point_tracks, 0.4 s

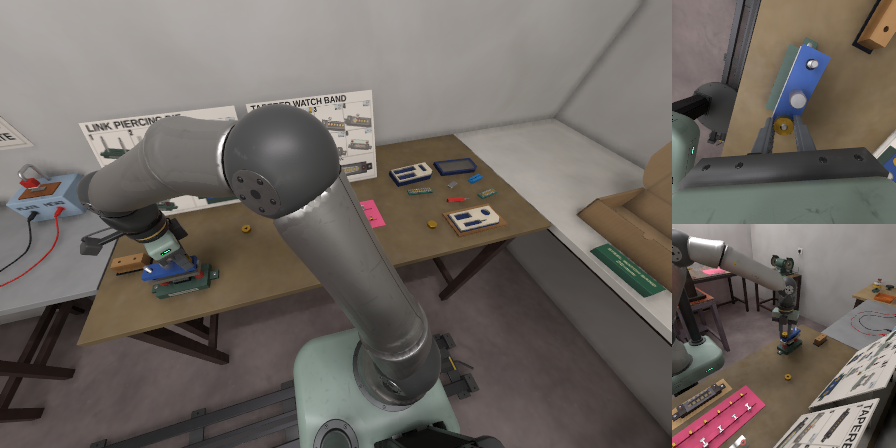R -369 88 545, 0 62 78, -68 -58 46, 26. Base. Camera 585, 0 -62 -79
0: (151.6, 229.8, 0.451)
1: (187.0, 265.5, 0.534)
2: (179.9, 253.1, 0.556)
base: (0.000, 0.000, 0.000)

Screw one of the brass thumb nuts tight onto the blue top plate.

0: (152.1, 229.8, 0.451)
1: (188.5, 267.7, 0.531)
2: (179.3, 251.1, 0.559)
